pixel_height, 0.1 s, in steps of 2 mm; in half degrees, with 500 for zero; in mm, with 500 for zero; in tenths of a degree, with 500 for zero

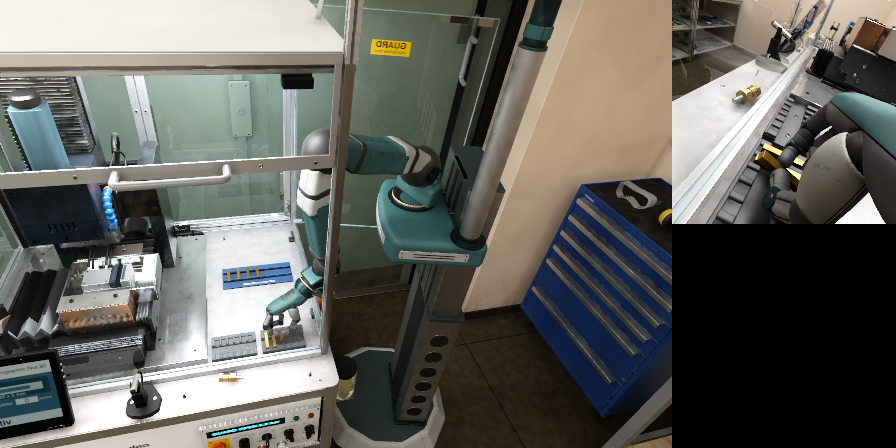R -89 969 728, -8 91 -40, -96 -17 -20, 0, tips 17 35 106, 19 54 108, 7 44 63. Base. Camera 1958, 4 62 79, 100 -7 0

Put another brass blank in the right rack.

R278338490499500500500t500507496i501493496m500500500 B500500500
